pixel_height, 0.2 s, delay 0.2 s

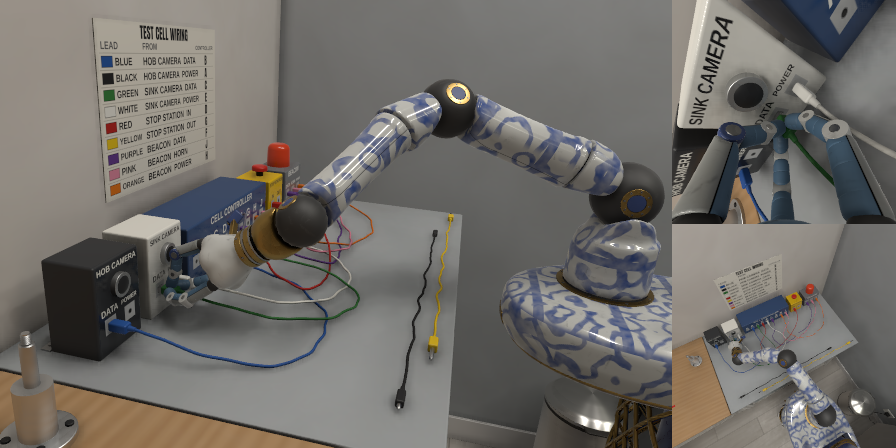R -233 381 774, -80 57 22, 55 82 -12, 5, tips 0 -6 141, 13 2 144, -12 3 144. Base. Camera 433, 2 32 95, 100 -7 0

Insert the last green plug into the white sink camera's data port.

R169286051500500501517t500518488i467486474m533485473 B500500500
